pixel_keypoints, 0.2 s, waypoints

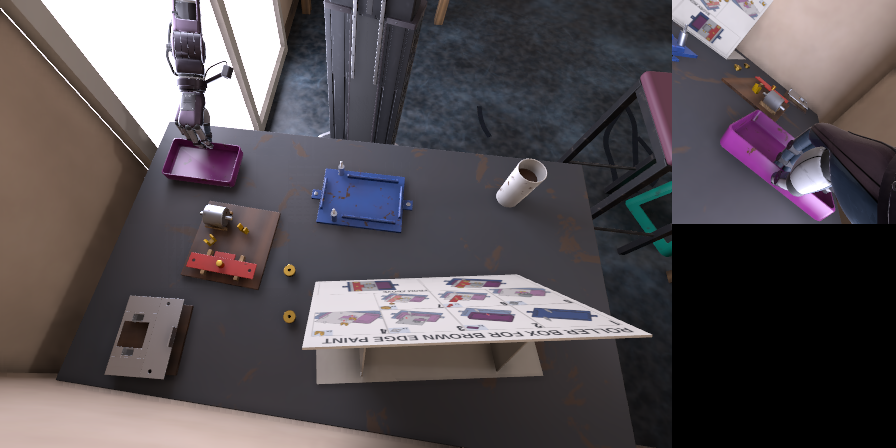R -311 -198 820, 7 60 79, -14 79 -59, 0, tips 13 34 104, 19 45 105, 5 44 106, -8 34 54, -18 33 49. Base. Camera 694, -1 -42 -91

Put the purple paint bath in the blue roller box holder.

R346297469370363473367371472t507539471i495480488m498480485r500500498l501500498
